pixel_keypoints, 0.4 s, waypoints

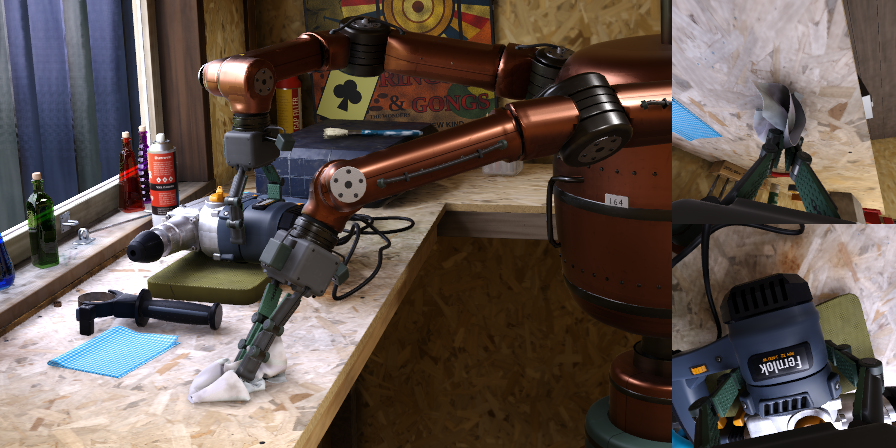R -139 9 1947, 4 96 27, -45 26 -86, 121. L -119 186 1470, -46 88 -7, 51 20 -83, 4. Camera 587, -3 -97 -25

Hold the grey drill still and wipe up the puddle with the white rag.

R417403499443486502398518495 L453583499424715485400690513
